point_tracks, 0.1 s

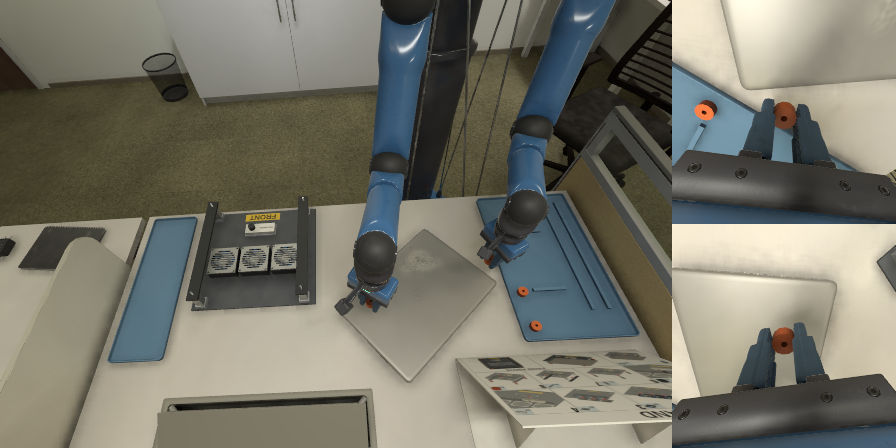R 80 180 758, 5 59 81, -84 -41 35, 23. L 405 92 858, 6 56 83, -46 -72 52, 23. Base. Camera 1598, -6 -56 -83
0: (371.8, 277.4, 0.661)
1: (377.9, 305.4, 0.751)
2: (361.7, 296.2, 0.766)
10: (506.5, 233.5, 0.759)
11: (483.9, 251.7, 0.870)
12: (495.4, 264.3, 0.847)
base: (0.000, 0.000, 0.000)

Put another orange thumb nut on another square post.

0: (372.0, 277.4, 0.661)
1: (373.7, 302.9, 0.754)
2: (366.1, 298.7, 0.761)
10: (505.0, 232.8, 0.759)
11: (485.3, 254.3, 0.864)
12: (490.6, 260.2, 0.853)
